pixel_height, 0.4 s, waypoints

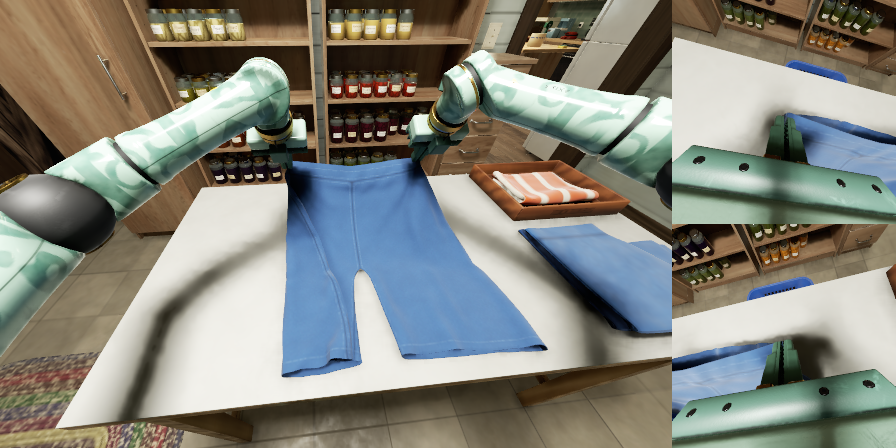R 206 260 532, -6 84 54, 99 0 10, 3. L -119 259 495, -5 84 54, 99 -1 10, 3. Base. Head -6 43. Camera 436, 0 68 73, 100 0 0

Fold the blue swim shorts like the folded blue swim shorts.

R417155176500500500498 L286162177500500500497 B522500500 E500500
